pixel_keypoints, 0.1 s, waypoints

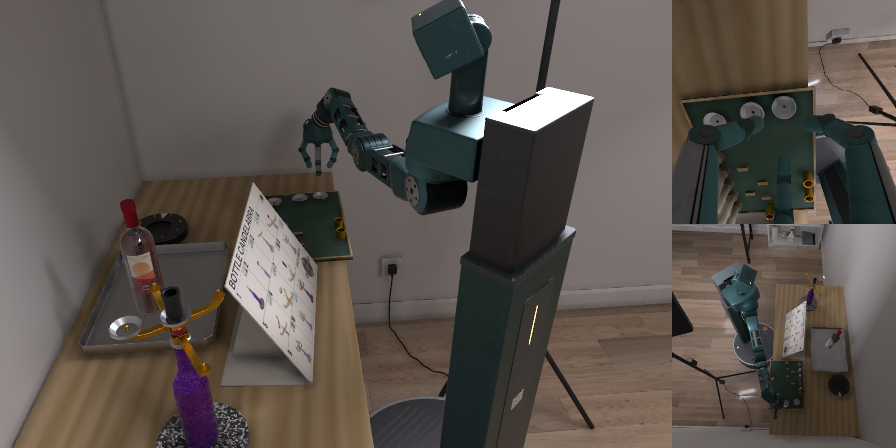R -54 -184 1791, 2 84 54, 86 26 -43, 55, tips 0 -36 152, 31 18 153, -31 18 152. Base. Camera 901, -2 -85 -52

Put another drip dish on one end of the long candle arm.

R482376510472423511494432509t500500500i500500500m501499500 B500500500
